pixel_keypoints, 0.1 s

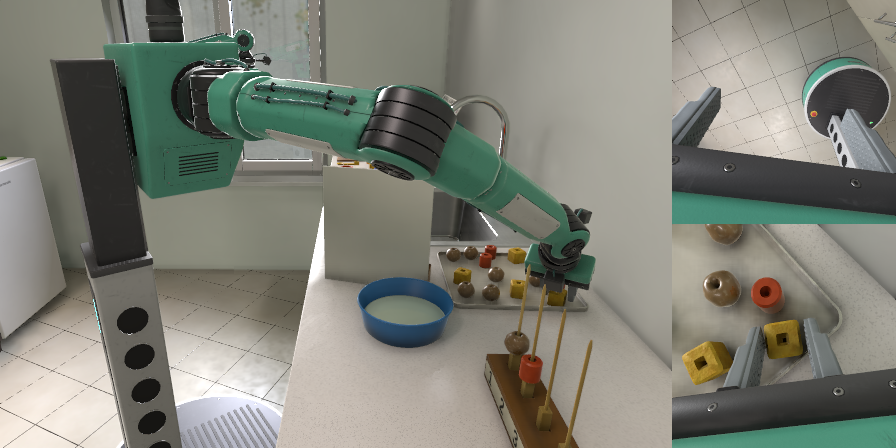R 447 135 935, 34 60 73, 81 20 -55, 36. L -311 -428 1659, 1 93 36, 55 29 -78, 110. Base. Camera 1409, -1 -93 -36

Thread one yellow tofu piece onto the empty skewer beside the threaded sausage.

R719554501706597499733607503 L410267500420322500405317500 B500500500
